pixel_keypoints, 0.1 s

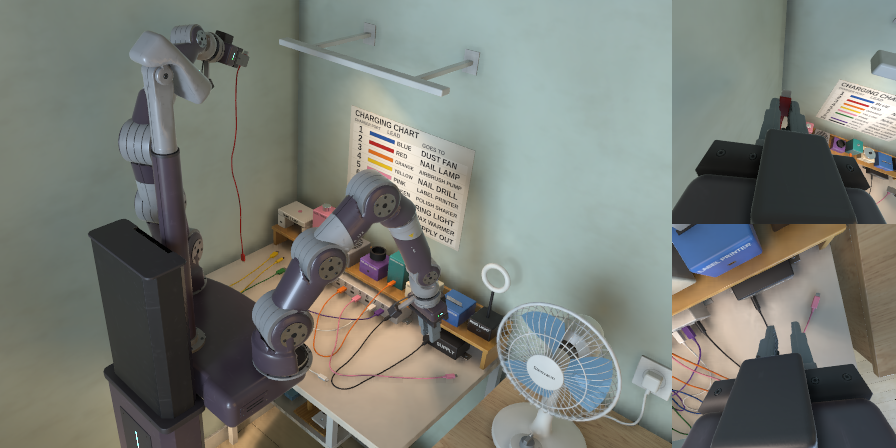R 238 273 1604, 17 76 62, 56 45 -70, 22. L -245 -421 1629, 38 -4 92, 87 36 -34, 15. Base. Camera 1154, 4 -86 -51

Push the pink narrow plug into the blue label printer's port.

R601637493599678493610693492 L378239500408255501401252498 B500500500
